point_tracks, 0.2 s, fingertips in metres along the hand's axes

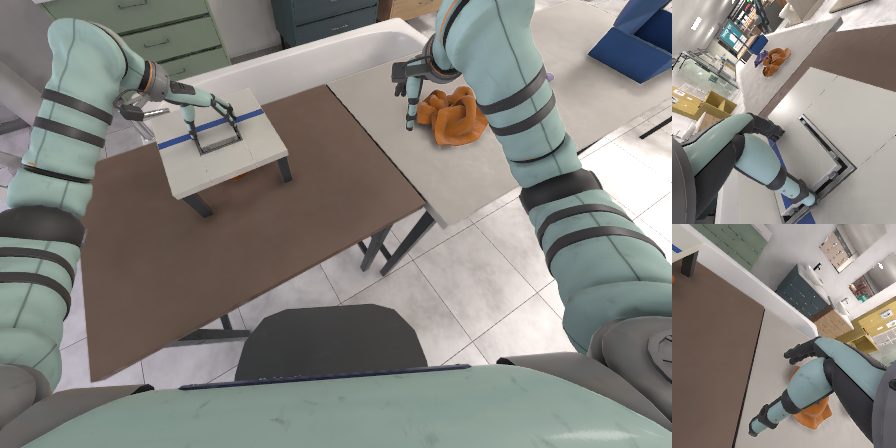R 136 -230 445, -1 44 90, -6 -90 43, 81, tips 13 -10 103, 18 89 104, 3 90 105. L -283 -221 523, -3 42 91, -87 44 -23, 78, tips 12 7 104, 18 -83 106, 4 -84 106. Base. Camera 1309, 1 -43 -90
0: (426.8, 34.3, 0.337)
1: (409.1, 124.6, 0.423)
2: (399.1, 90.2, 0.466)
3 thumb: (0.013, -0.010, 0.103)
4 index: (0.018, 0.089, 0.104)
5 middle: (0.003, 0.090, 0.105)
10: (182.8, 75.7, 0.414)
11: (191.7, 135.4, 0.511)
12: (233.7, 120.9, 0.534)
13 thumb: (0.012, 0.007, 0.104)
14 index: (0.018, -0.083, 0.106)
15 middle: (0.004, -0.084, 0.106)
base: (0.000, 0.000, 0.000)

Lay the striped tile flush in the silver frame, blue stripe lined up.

0: (426.8, 34.3, 0.337)
1: (409.1, 124.5, 0.423)
2: (399.1, 90.2, 0.467)
10: (181.5, 73.5, 0.411)
11: (190.1, 134.1, 0.508)
12: (233.2, 119.4, 0.531)
13 thumb: (0.012, 0.007, 0.105)
14 index: (0.018, -0.085, 0.106)
15 middle: (0.004, -0.086, 0.106)
